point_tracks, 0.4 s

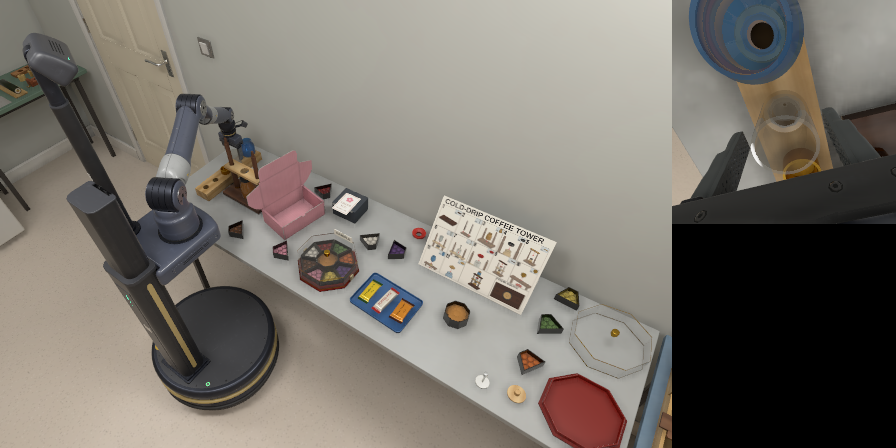R -490 -336 2219, 4 68 73, 82 40 -42, 72. Base. Camera 1476, -4 -68 -73
0: (228.5, 133.0, 2.131)
1: (226.9, 150.3, 2.238)
2: (240.7, 156.7, 2.199)
base: (0.000, 0.000, 0.000)

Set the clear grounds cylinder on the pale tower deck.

0: (228.5, 133.1, 2.131)
1: (228.7, 151.2, 2.233)
2: (238.8, 155.9, 2.204)
